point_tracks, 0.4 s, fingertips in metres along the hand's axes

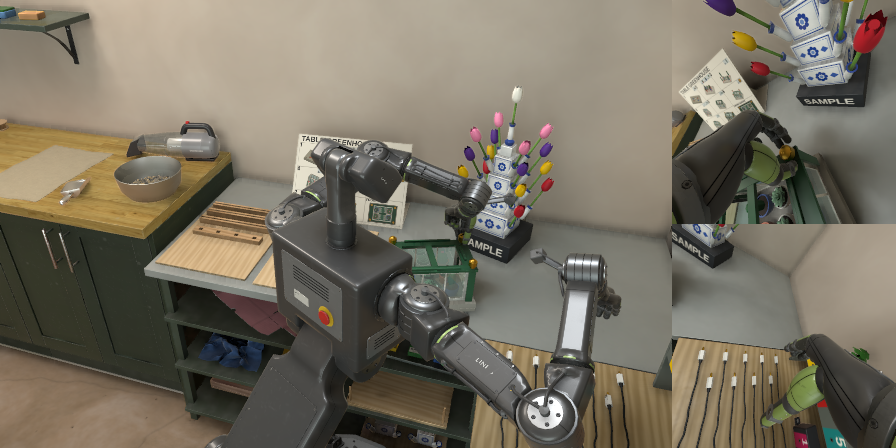R 524 209 1189, 1 85 53, 74 -36 57, 96, tips 15 -12 123, 21 106 124, 4 106 125, -13 107 122, -28 104 102. L 373 37 1637, 1 85 53, 9 53 -85, 28, tips 16 -26 125, 24 -69 125, 6 -68 125, -10 -40 66, -22 -40 58. Base. Camera 1065, -1 -85 -53
0: (593.5, 275.7, 1.125)
1: (566.5, 333.4, 1.156)
2: (593.2, 308.5, 1.222)
3 thumb: (0.015, -0.012, 0.123)
4 index: (0.021, 0.106, 0.124)
5 middle: (0.004, 0.106, 0.125)
6 ring: (-0.013, 0.107, 0.122)
7 little: (-0.028, 0.104, 0.102)
10: (466.3, 199.9, 1.573)
11: (464.1, 239.9, 1.617)
12: (459.5, 231.1, 1.657)
13 thumb: (0.016, -0.026, 0.125)
14 index: (0.024, -0.069, 0.125)
15 middle: (0.006, -0.068, 0.125)
16 ring: (-0.010, -0.040, 0.066)
17 little: (-0.022, -0.040, 0.058)
base: (0.000, 0.000, 0.000)

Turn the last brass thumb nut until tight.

0: (593.5, 275.7, 1.126)
1: (566.5, 333.4, 1.156)
2: (593.2, 308.5, 1.222)
10: (466.5, 200.1, 1.573)
11: (463.3, 239.0, 1.621)
12: (460.7, 232.2, 1.652)
13 thumb: (0.015, -0.032, 0.125)
14 index: (0.024, -0.064, 0.125)
15 middle: (0.006, -0.063, 0.125)
17 little: (-0.021, -0.039, 0.059)
